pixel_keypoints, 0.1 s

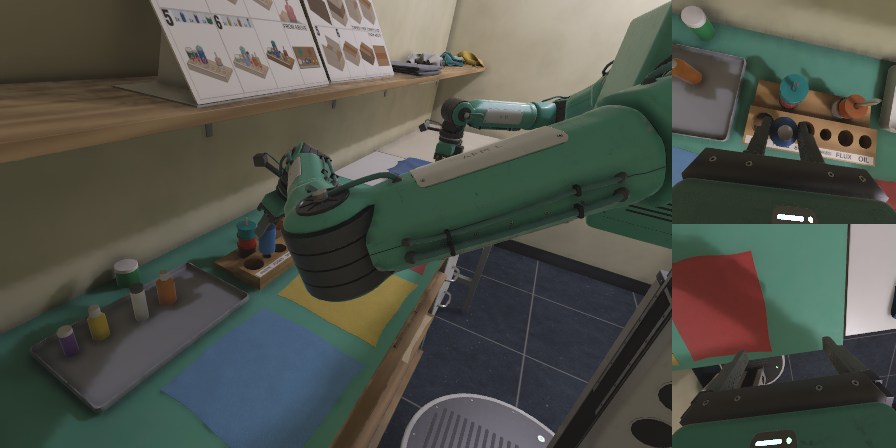R 328 -142 1138, -10 87 47, 49 -37 79, 110. L -163 8 846, -52 60 60, 49 -37 79, 38. Base. Camera 546, 10 -87 -48

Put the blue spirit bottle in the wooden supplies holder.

R611376500 L459450527444493522430505530 B500500500
